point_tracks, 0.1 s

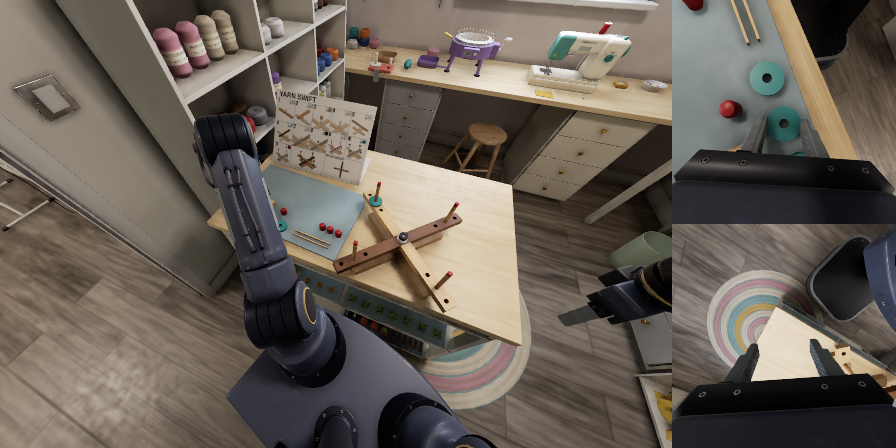R 471 170 422, 0 59 81, -98 18 -13, 70. L -265 -25 822, 26 79 55, -77 52 -38, 44. Base. Head 37 54. Camera 674, 0 -59 -81
0: (658.9, 291.0, 0.326)
1: (604.5, 307.8, 0.428)
2: (564.9, 318.8, 0.416)
10: (247.3, 187.5, 0.756)
11: (255.1, 220.7, 0.810)
12: (270.6, 211.9, 0.834)
base: (0.000, 0.000, 0.000)
head: (0.651, 0.936)

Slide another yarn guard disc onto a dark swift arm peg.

0: (659.0, 291.1, 0.326)
1: (604.5, 307.8, 0.428)
2: (565.0, 318.8, 0.416)
10: (247.5, 187.6, 0.757)
11: (256.4, 220.1, 0.813)
12: (269.5, 212.7, 0.833)
